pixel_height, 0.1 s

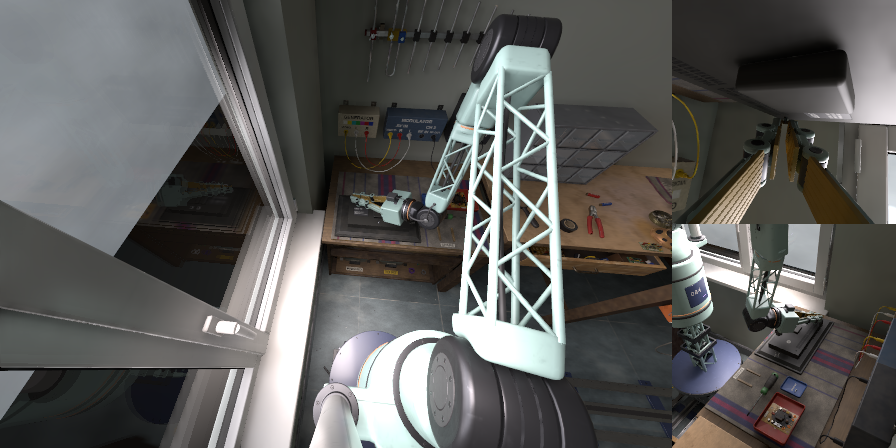R 94 796 652, -75 38 54, -58 0 -81, 8. Camera 882, 0 84 54, 100 0 0

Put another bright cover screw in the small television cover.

R356197086500500500510
